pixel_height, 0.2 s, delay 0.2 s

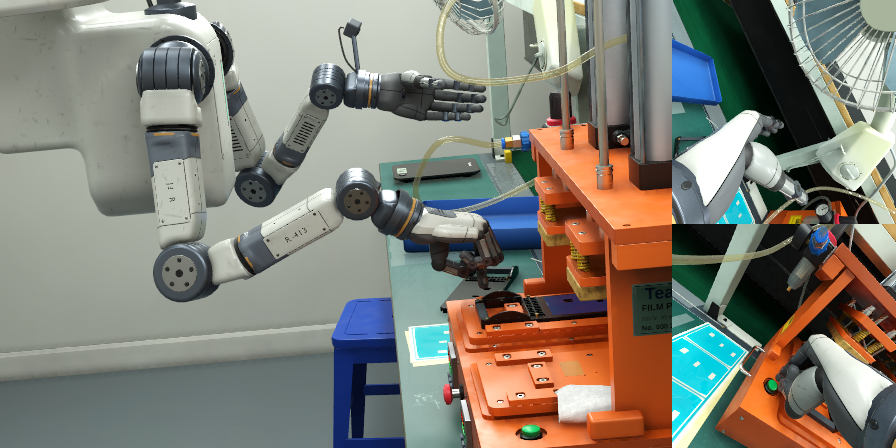R 156 492 1494, 33 94 3, 94 -34 7, 0, tips 21 44 80, 17 47 124, 6 44 74, -10 40 66, -22 38 60. L 177 270 1835, 77 3 -64, -61 -26 -75, 96, tips 15 12 123, 21 -106 124, 4 -106 125, -13 -107 122, -28 -104 102. Camera 630, -3 25 97, 99 10 0

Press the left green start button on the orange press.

R485285132500500500500t500500500i499502500m500500500r500500500l500500500 L459088361
